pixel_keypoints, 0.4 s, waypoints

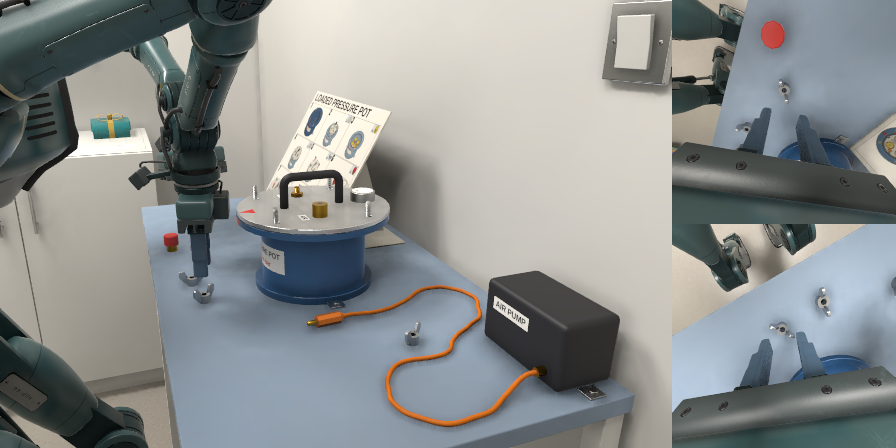R -206 60 866, -3 92 38, -12 -38 92, 32. L -248 -15 1026, 10 97 20, 82 -19 54, 34. Base. Camera 402, 0 -95 -32

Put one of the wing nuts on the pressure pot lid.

R361446508374566503361550495 L350403508374494511348504507 B500500500
